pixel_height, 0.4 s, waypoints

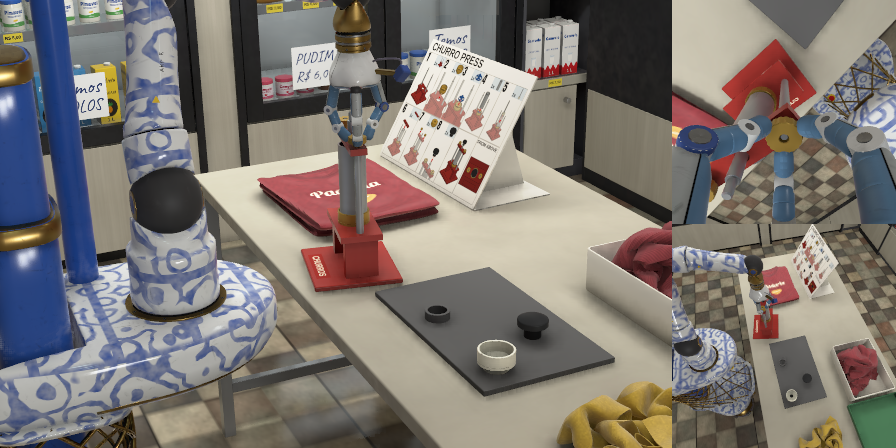R 16 575 1830, 1 100 0, -86 1 -51, 25, tips 0 -20 146, 18 11 146, -18 10 146. Camera 851, -1 37 93, 100 4 0

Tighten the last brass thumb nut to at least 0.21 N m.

R356132280500500500501t500499500i501501500m499501500
